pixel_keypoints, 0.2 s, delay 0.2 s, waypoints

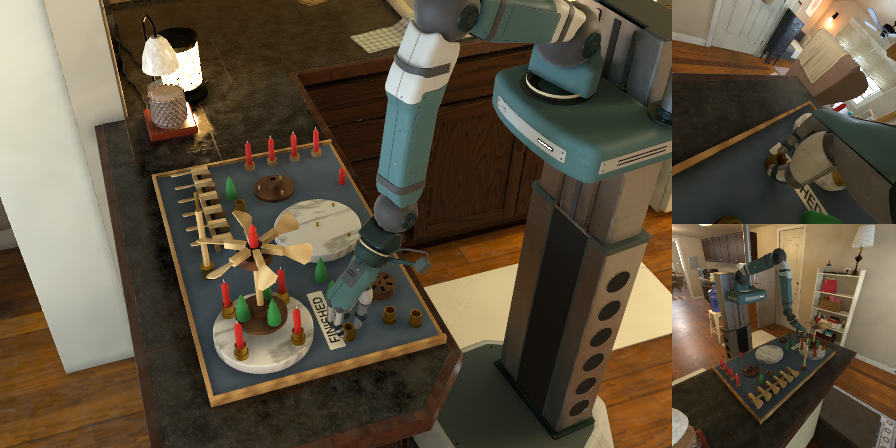R 25 188 1410, 1 76 65, -79 40 -46, 8, tips 15 31 124, 15 64 126, 6 43 74. Base. Camera 2008, -1 -76 -65

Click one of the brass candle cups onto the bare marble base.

R513558502517625501509632503t501511497i502489497m500500496 B500500500
